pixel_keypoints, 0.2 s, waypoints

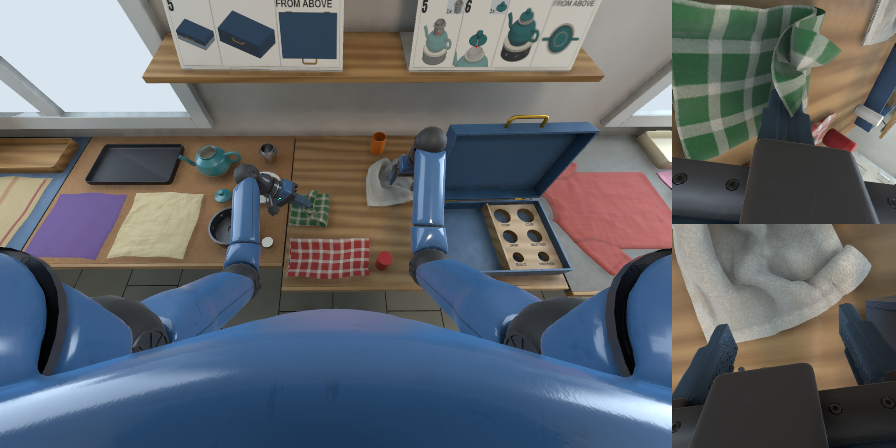R 241 -152 834, 0 26 97, 100 0 0, 90. L -105 -69 858, 71 32 62, 70 -32 -64, 3. Base. Head 0 63. Camera 784, 0 -45 -89

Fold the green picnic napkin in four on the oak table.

R580407501553433500584433501 L438454520469471515468473508 B500500500
